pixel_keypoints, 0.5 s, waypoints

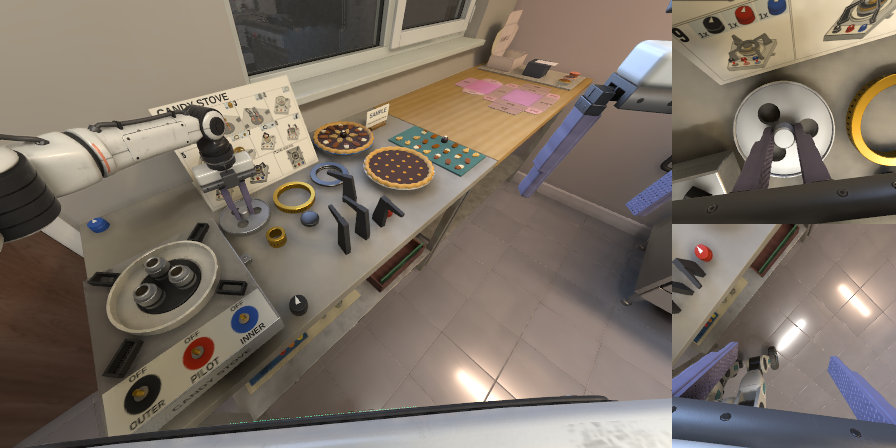R 349 -41 316, 0 65 76, 96 21 -18, 128. L -267 -35 649, 0 65 76, 83 -42 37, 29. Base. Camera 495, 0 -65 -76

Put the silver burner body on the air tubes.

R843322501686443499806470503 L390421473409470469402475485 B500500500
